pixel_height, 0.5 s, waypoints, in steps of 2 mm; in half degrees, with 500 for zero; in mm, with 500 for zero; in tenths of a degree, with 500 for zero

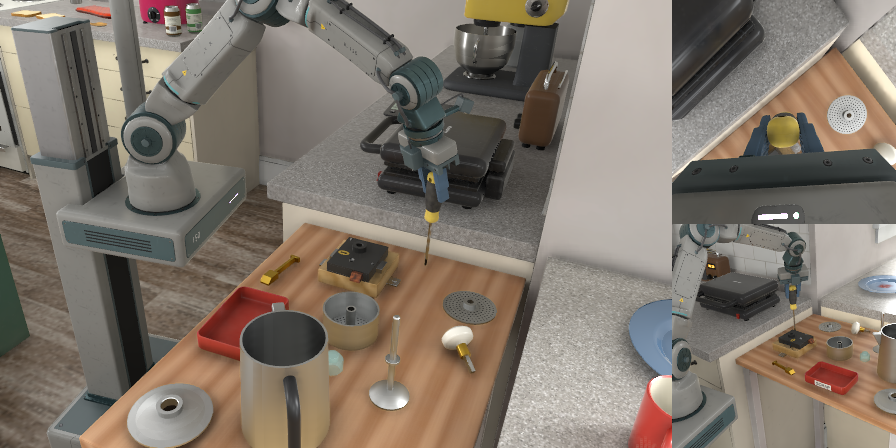R 199 486 998, 27 95 16, 51 0 -86, 32. Base. Camera 1493, 1 49 87, 100 -3 0

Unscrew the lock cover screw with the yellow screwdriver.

R433197497478500536499 B500500500
